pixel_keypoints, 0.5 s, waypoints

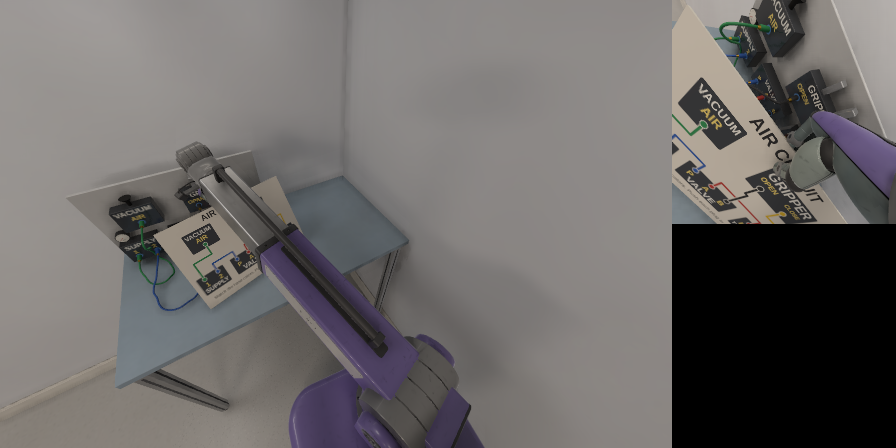R -374 -47 780, 34 66 67, -75 -24 62, 0, tips 13 40 122, 23 53 121, 4 51 123, -14 50 120, -28 53 107. Base. Camera 775, 0 -70 -72

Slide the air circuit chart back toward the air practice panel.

R362438505389480506387479506t500498500i500501500m500501500r500501500l500501500 B500500500
